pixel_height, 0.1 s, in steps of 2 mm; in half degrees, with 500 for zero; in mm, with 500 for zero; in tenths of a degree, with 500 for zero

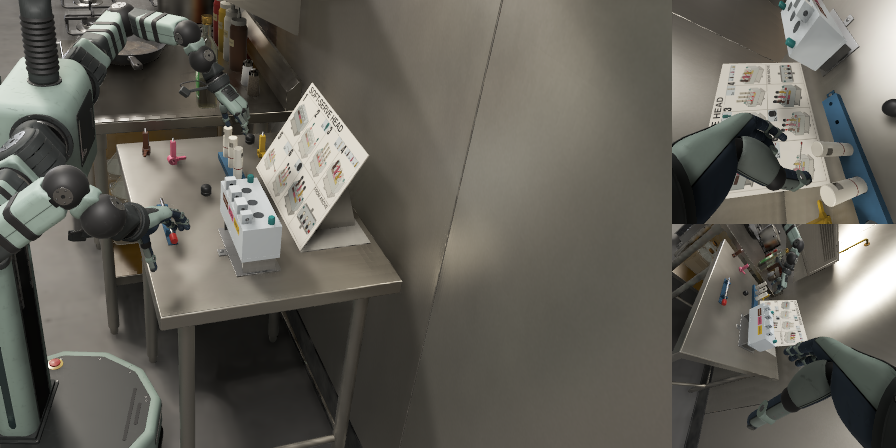R -229 821 1102, 32 93 18, 25 -27 93, 81, tips 13 -10 103, 18 89 104, 3 90 105, -11 90 102. L -174 932 1812, 15 96 22, -80 -2 61, 34, tips 13 -7 105, 12 -71 105, 5 -36 62, -8 -34 55. Base. Camera 1954, 6 56 83, 99 -10 0

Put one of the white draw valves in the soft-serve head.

R164245567t500500500i500500500r500500500 L233126501503483496499t499499499i501500500m500500500r500500500 B500500500
